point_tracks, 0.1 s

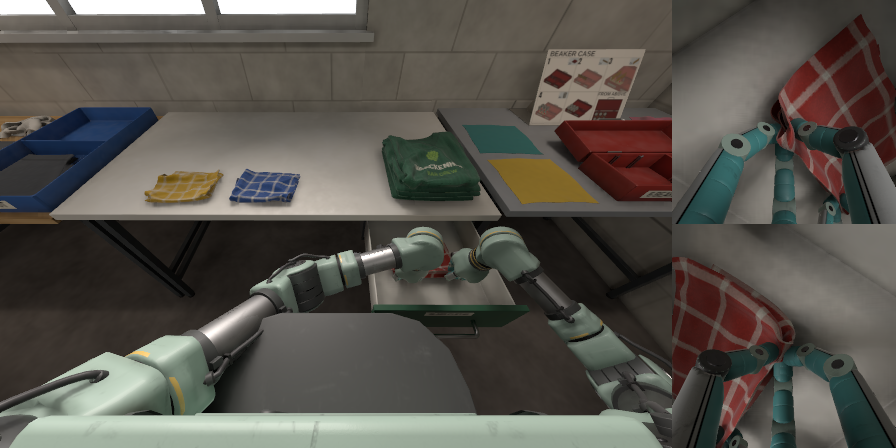R 365 157 703, 0 44 90, 0 90 -44, 0, tips 0 -14 145, 5 3 144, -4 1 146. L 213 157 703, 9 44 90, -1 -90 44, 1, tips 0 13 146, 2 -3 146, -7 -4 146. Base. Head 0 49. Camera 1342, 0 -66 -75
0: (472.3, 262.4, 0.595)
1: (450.6, 269.9, 0.707)
2: (452.1, 276.4, 0.699)
3: (0.000, -0.014, 0.145)
4: (0.005, 0.003, 0.144)
5: (-0.004, 0.001, 0.146)
10: (411.0, 262.4, 0.596)
11: (402.3, 269.7, 0.708)
12: (403.2, 276.3, 0.699)
13: (0.000, 0.013, 0.146)
14: (0.002, -0.003, 0.146)
15: (-0.007, -0.004, 0.146)
base: (0.000, 0.000, 0.000)
head: (0.000, 0.849)

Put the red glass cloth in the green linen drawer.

0: (472.4, 262.1, 0.596)
1: (449.9, 266.3, 0.713)
2: (453.1, 280.1, 0.693)
3: (0.000, 0.007, 0.131)
4: (-0.021, -0.012, 0.122)
5: (0.024, -0.014, 0.119)
10: (411.0, 262.2, 0.596)
11: (401.6, 265.4, 0.714)
12: (403.7, 280.7, 0.693)
13: (0.000, -0.011, 0.131)
14: (-0.026, 0.015, 0.118)
15: (0.021, 0.012, 0.122)
